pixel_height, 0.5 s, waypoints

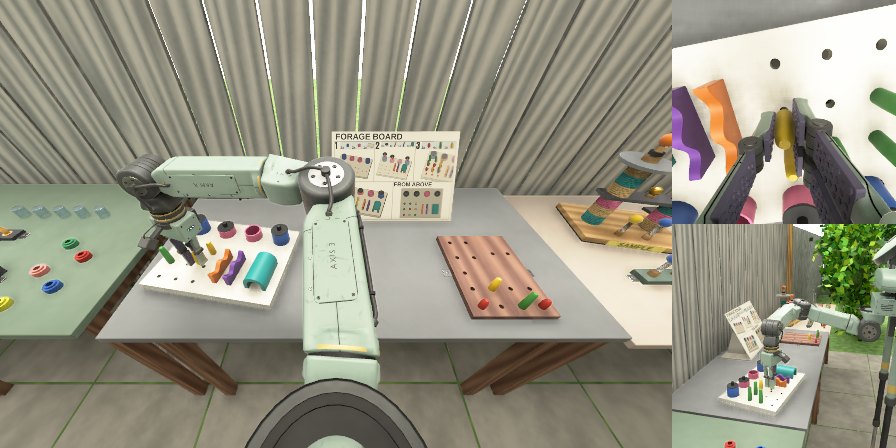R -370 484 398, 0 100 0, -94 0 34, 15. Base. Head 0 42. Camera 554, 0 67 74, 100 0 0

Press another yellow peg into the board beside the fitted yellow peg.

R199259056500500500485 B500500500 E501500
